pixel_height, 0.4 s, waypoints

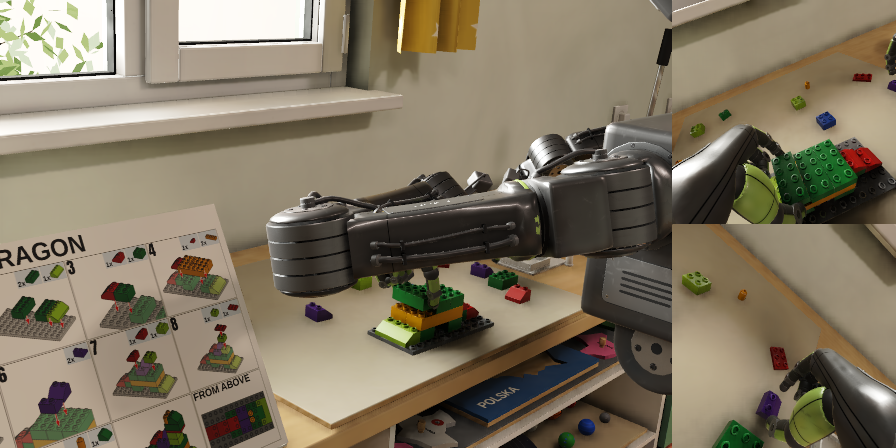R 303 503 1564, 0 100 -1, -76 1 65, 20, tips 15 22 124, 15 71 126, 7 44 74, -10 40 66, -21 39 59. L 145 474 1258, 26 94 24, 68 0 -74, 39, tips 15 -10 124, 15 -84 125, 6 -45 63, -10 -43 56, -22 -42 51. Base. Camera 558, 2 28 96, 100 -6 0

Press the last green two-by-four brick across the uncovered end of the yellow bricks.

R483251056500500500499t500500500i500501500m500500500r500500500l500500500 L412297074500500502485t501489499i500512500m500500500r500501500l501500500 B500500500
